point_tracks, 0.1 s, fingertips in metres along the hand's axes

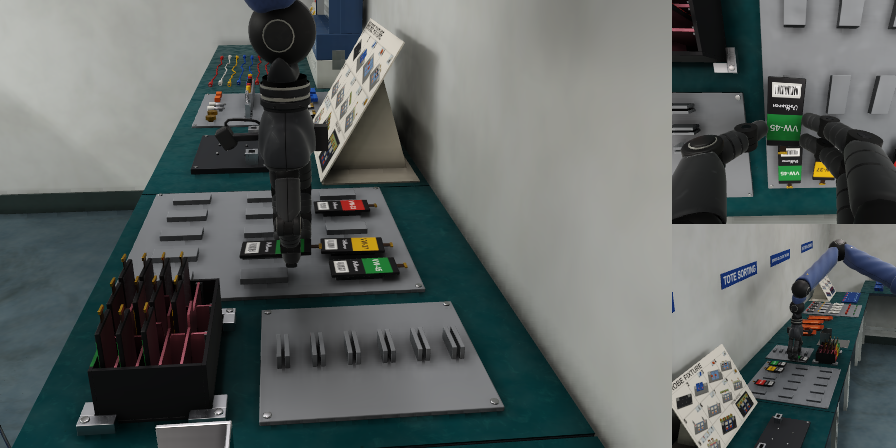R -58 20 860, 1 91 41, -4 -41 91, 41, tips 0 -32 176, 15 32 178, -15 32 178. Camera 416, 0 -92 -39
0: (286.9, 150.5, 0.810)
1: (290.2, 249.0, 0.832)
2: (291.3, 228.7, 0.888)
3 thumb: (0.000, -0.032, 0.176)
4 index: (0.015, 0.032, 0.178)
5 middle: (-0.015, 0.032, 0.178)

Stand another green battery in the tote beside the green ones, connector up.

0: (322.7, 155.9, 0.777)
1: (324.5, 255.7, 0.805)
2: (323.0, 239.1, 0.848)
3 thumb: (0.000, -0.024, 0.174)
4 index: (0.015, 0.024, 0.177)
5 middle: (-0.015, 0.025, 0.176)
